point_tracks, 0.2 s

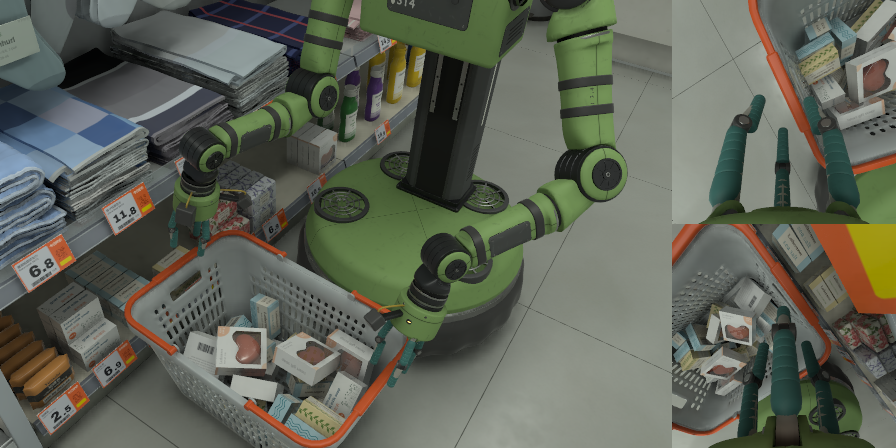R -292 34 1175, -25 72 65, -73 -58 36, 51. L 96 251 1018, -34 86 38, -81 -48 34, 51. Camera 1149, 5 -76 -65
0: (195.5, 195.2, 1.097)
1: (201.1, 250.7, 1.162)
2: (178.5, 229.6, 1.188)
10: (417.5, 311.7, 0.973)
11: (373.0, 355.7, 1.031)
12: (407.5, 378.7, 1.006)

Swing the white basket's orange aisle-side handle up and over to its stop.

0: (201.8, 200.9, 1.132)
1: (198.4, 253.1, 1.197)
2: (174.4, 231.0, 1.212)
10: (417.4, 311.8, 0.973)
11: (372.9, 355.8, 1.031)
12: (407.5, 378.8, 1.006)
